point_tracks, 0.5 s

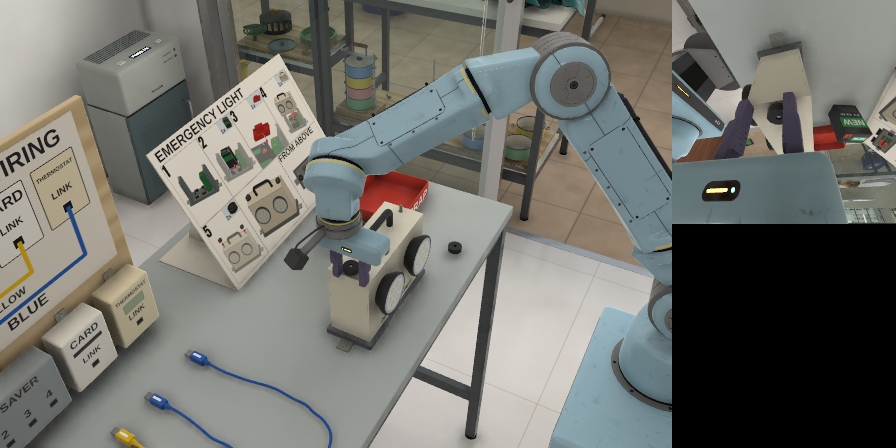R 8 72 1110, 3 77 64, -86 -30 41, 36. Camera 928, -4 -77 -64
0: (337.5, 209.1, 1.034)
1: (355.4, 274.4, 1.099)
2: (324.8, 262.8, 1.122)

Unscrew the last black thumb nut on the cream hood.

0: (353.5, 212.9, 1.024)
1: (370.9, 278.7, 1.089)
2: (339.7, 267.0, 1.112)
